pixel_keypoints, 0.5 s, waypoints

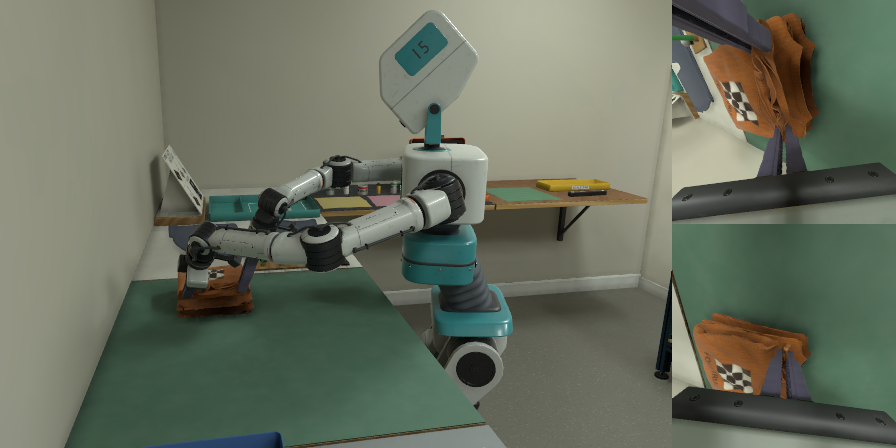R -256 170 1533, -36 87 33, 23 43 -88, 8. L -393 181 1492, -36 57 74, 12 81 -57, 7. Base. Camera 1416, 1 -97 -25

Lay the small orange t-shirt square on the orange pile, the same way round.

R419535499404586506406602486 L359562500352618487352586505 B500500500
